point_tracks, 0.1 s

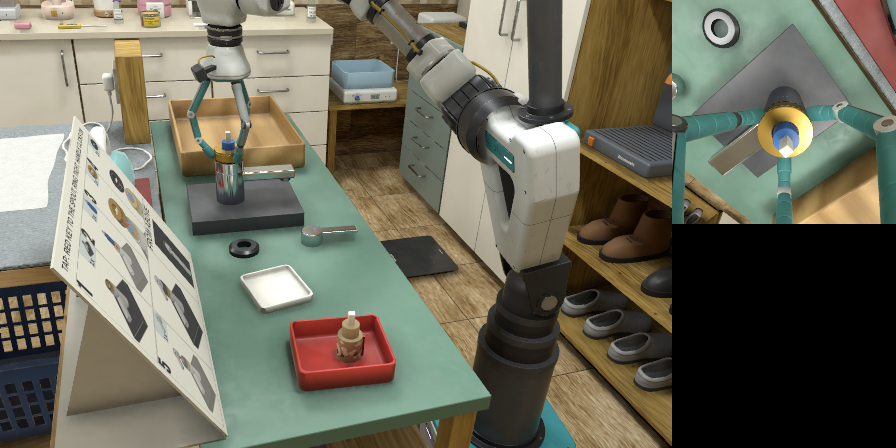R -201 -134 1164, -5 87 49, -59 -42 69, 47, tips 0 -29 198, 27 15 199, -26 16 199. Base. Camera 585, 5 -87 -48
0: (226.0, 89.1, 1.105)
1: (236.9, 157.7, 1.140)
2: (220.1, 145.5, 1.187)
3: (0.000, -0.029, 0.198)
4: (0.027, 0.015, 0.199)
5: (-0.026, 0.016, 0.199)
base: (0.000, 0.000, 0.000)

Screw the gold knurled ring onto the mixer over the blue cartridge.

0: (225.9, 89.1, 1.106)
1: (234.9, 156.5, 1.145)
2: (221.9, 147.0, 1.182)
3: (0.000, -0.023, 0.197)
4: (0.018, 0.011, 0.197)
5: (-0.018, 0.011, 0.197)
